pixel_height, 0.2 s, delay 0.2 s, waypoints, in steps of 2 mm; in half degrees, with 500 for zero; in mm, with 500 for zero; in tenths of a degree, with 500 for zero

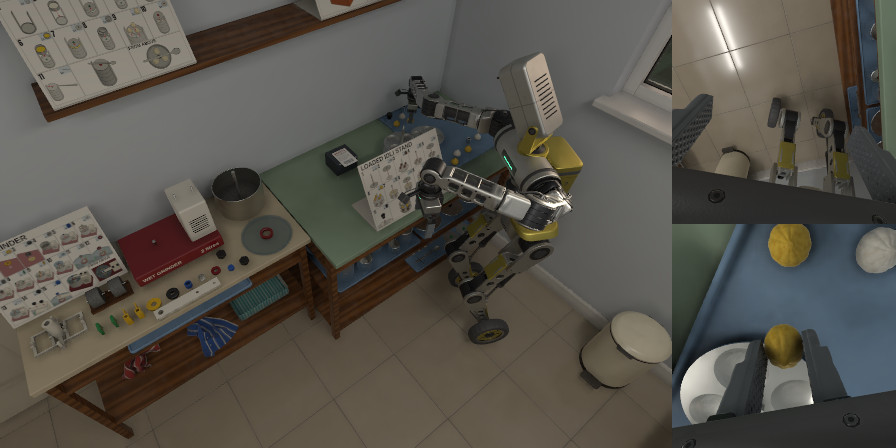R 354 1283 1794, -1 100 0, 19 0 98, 30. L 249 988 843, 0 100 0, -12 0 99, 110. Base. Camera 2154, -2 76 64, 100 3 0

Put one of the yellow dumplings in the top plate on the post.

R409125451500490499498 L422219583 B500500500
